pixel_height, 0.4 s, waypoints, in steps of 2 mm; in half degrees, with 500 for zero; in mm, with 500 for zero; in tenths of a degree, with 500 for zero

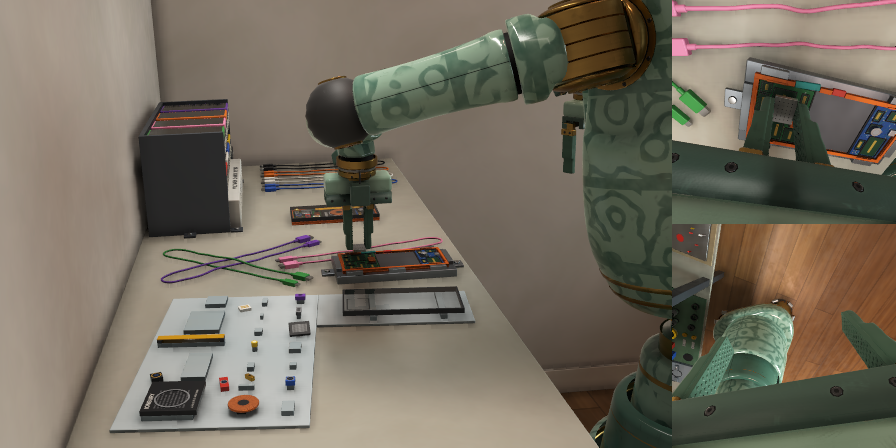R 473 395 1565, 1 100 -1, 76 0 65, 110. L 24 476 1364, -1 100 1, 99 0 10, 21. Base. Camera 1285, -1 31 95, 100 3 0

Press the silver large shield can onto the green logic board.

R586160445 L357245401500500500491
